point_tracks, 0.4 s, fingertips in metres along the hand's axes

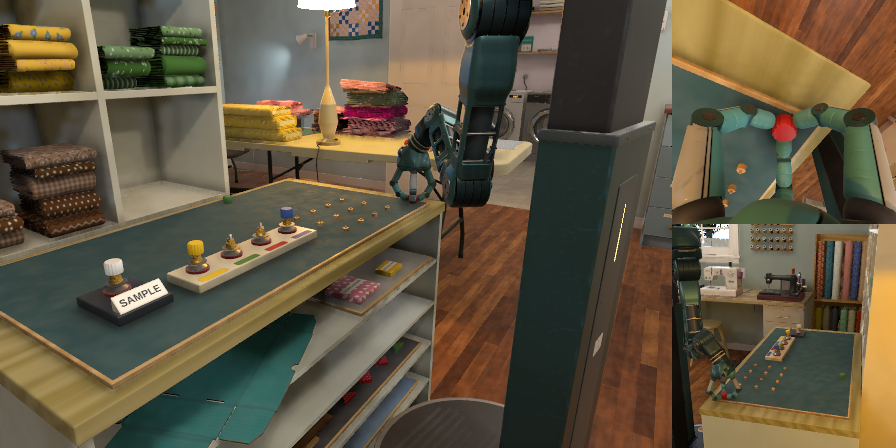R 213 -62 1300, 1 95 32, 78 19 -60, 24, tips 0 -20 136, 18 10 137, -18 10 136. Base. Camera 1145, -1 -95 -32
0: (413.0, 158.4, 1.262)
1: (404.4, 199.6, 1.313)
2: (418.2, 202.2, 1.287)
3 thumb: (0.000, -0.020, 0.136)
4 index: (0.018, 0.010, 0.137)
5 middle: (-0.018, 0.010, 0.136)
base: (0.000, 0.000, 0.000)

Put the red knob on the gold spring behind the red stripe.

0: (413.0, 158.4, 1.262)
1: (407.0, 200.2, 1.308)
2: (415.4, 201.7, 1.292)
3 thumb: (0.000, -0.015, 0.133)
4 index: (0.011, 0.006, 0.132)
5 middle: (-0.011, 0.007, 0.133)
base: (0.000, 0.000, -0.001)
